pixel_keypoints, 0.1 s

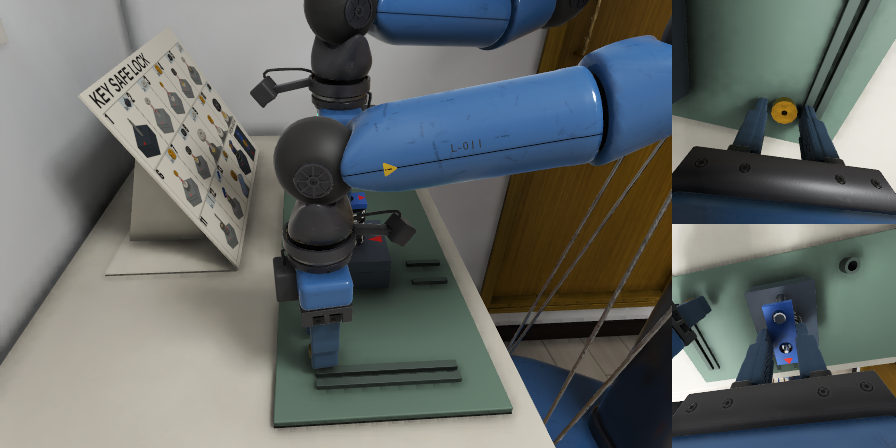R 3 -39 583, -1 83 56, -7 -56 83, 29. L -17 132 506, 0 83 56, 18 55 -82, 39. Base. Camera 426, 1 -83 -55

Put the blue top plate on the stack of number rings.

R503323502502466512501446493 L483551505489706505481647504 B500500500
